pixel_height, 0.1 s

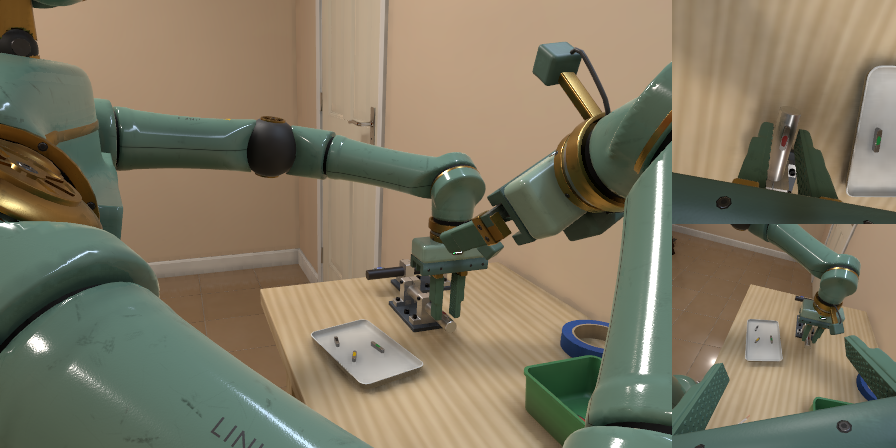R 157 133 492, -26 46 85, 80 -39 46, 110. L 177 381 781, 0 100 0, -96 0 -28, 22. Camera 439, 0 29 96, 100 0 0

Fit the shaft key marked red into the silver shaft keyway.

R499207306 L444307060500500500500
